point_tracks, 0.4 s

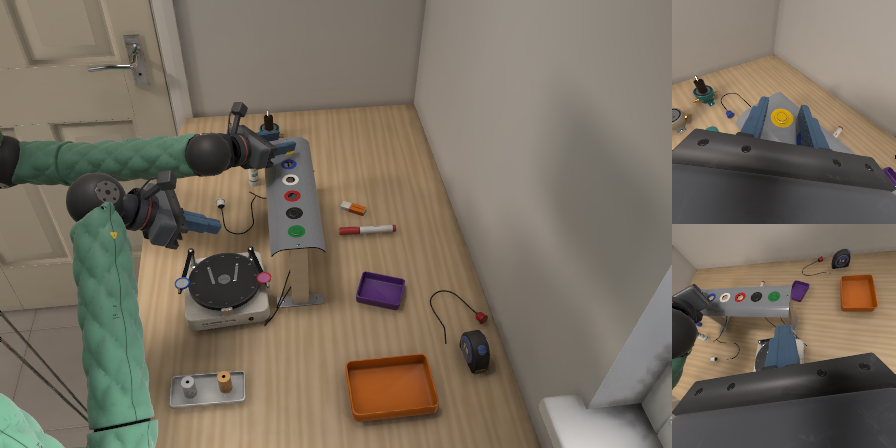R -218 4 1117, 74 19 65, 39 66 -64, 0. L -120 -184 1408, 64 -22 74, 72 51 -47, 42. Base. Camera 1078, 1 -71 -71
0: (148.4, 211.4, 1.039)
1: (210.0, 221.3, 1.123)
2: (213.1, 228.8, 1.111)
10: (240.8, 147.5, 1.320)
11: (290.8, 146.5, 1.393)
12: (271.7, 133.9, 1.423)
base: (0.000, 0.000, 0.000)

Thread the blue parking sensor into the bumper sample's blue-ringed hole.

0: (148.2, 211.3, 1.040)
1: (209.9, 221.2, 1.124)
2: (212.9, 228.7, 1.111)
10: (238.8, 127.8, 1.328)
11: (288.9, 138.8, 1.400)
12: (275.0, 120.6, 1.428)
